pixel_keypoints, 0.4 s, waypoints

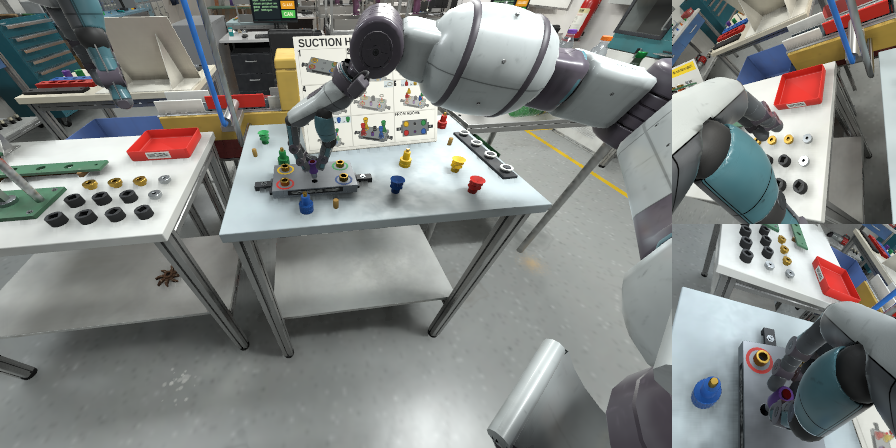R -51 -141 555, 0 71 71, -95 -23 23, 9, tips 21 43 153, 35 71 155, 9 72 154. L -333 -211 368, 0 71 71, 62 55 -55, 119, tips 22 14 152, 30 -130 154, 6 -130 154. Base. Camera 376, 0 -71 -71

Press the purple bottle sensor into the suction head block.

R473325503482408505473406501t504517494i496489496m500493497 L212128500 B500500500
